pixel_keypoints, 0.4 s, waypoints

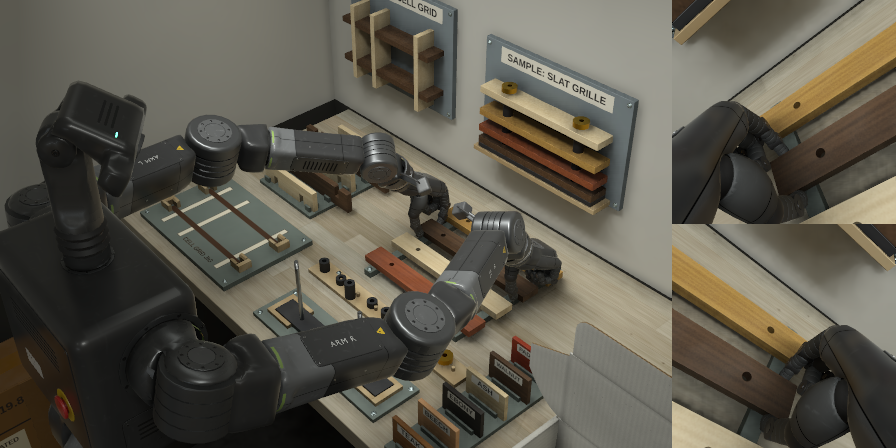R 338 113 1754, 3 77 64, 78 -41 47, 23, tips 15 20 125, 15 73 126, 6 44 74, -10 40 66, -21 39 59. L 184 3 1913, 9 82 57, -78 41 -47, 23, tips 15 -20 124, 15 -73 125, 6 -43 74, -10 -40 66, -21 -39 60. Base. Camera 2040, -6 -79 -61

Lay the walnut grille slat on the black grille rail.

R693509495681590498691580494t501516497i502484497m500500495r500500496l501501496 L590417496586499498596490494t501485498i501514498m500500495r500500495l501499495 B500500500
